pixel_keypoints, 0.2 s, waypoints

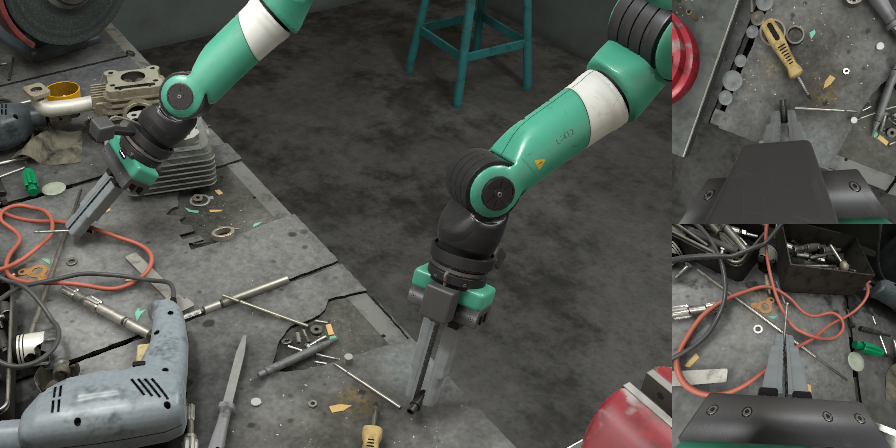R -360 2 1144, -67 71 21, -53 -65 54, 2. L 97 185 911, -22 93 29, -83 -33 44, 10. Base. Camera 721, 1 -80 -60

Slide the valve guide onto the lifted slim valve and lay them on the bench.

R300413500243503502241489501 L614596497578736494594748499 B500500500
